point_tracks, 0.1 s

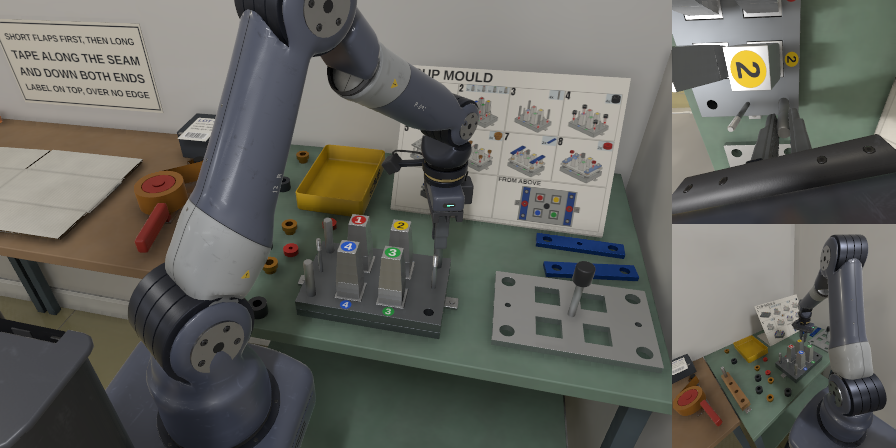R 177 23 917, 6 79 60, 1 -61 80, 15. Base. Camera 681, -5 -79 -61
0: (443.1, 177.0, 0.845)
1: (440.0, 242.7, 0.903)
2: (437.0, 229.9, 0.931)
base: (0.000, 0.000, 0.000)

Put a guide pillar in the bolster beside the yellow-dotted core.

0: (442.3, 181.5, 0.850)
1: (438.4, 243.6, 0.915)
2: (436.7, 236.2, 0.931)
